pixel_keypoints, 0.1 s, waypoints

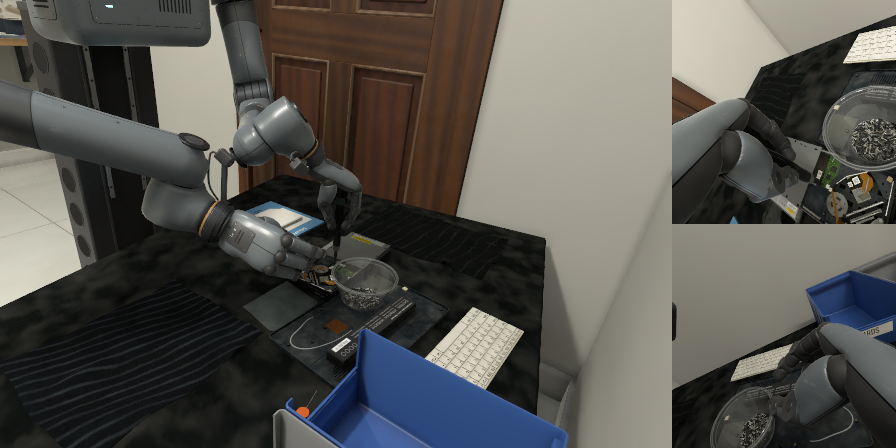R -40 45 640, 69 28 67, 55 39 -73, 8, tips 16 29 123, 25 64 125, 6 44 75, -13 40 67. L 5 -4 789, -6 86 51, -94 12 -32, 8, tips 16 -34 123, 24 -57 124, 6 -59 124, -14 -43 56. Base. Camera 960, 7 -90 -44

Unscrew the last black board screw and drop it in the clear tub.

R412510501470535501479547501t500500501i500499500m500500500r500500500 L506407498497494500506492497t507465483i499518491m500519489r500500500 B500500500
